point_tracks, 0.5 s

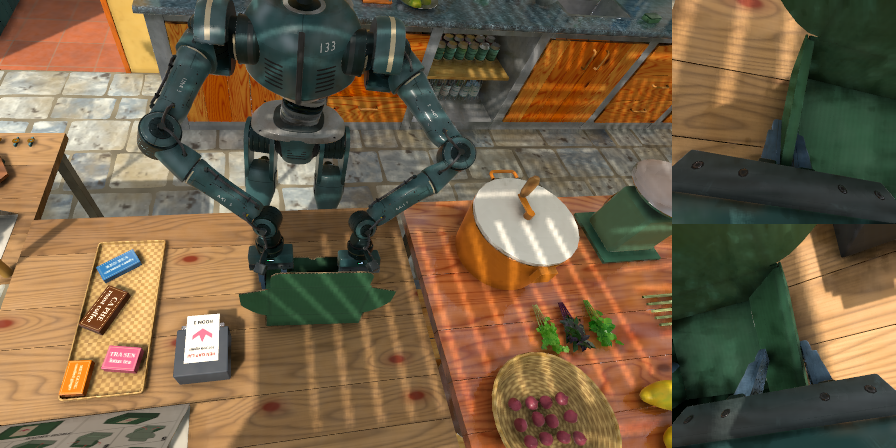R -167 161 1053, -2 80 60, -99 4 -9, 45. L 56 187 1106, -6 89 45, -99 0 -14, 9. Base. Camera 1023, 12 -57 -81
0: (269.5, 248.9, 0.981)
1: (285.1, 281.9, 1.056)
2: (260.9, 283.3, 1.050)
10: (358.4, 252.9, 1.051)
11: (349.5, 289.2, 1.104)
12: (359.6, 288.9, 1.108)
base: (0.000, 0.000, 0.000)

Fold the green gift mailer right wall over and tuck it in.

0: (270.4, 253.9, 1.010)
1: (276.7, 288.5, 1.076)
2: (264.7, 288.8, 1.072)
10: (357.9, 253.1, 1.053)
11: (350.8, 289.4, 1.106)
12: (357.7, 289.3, 1.109)
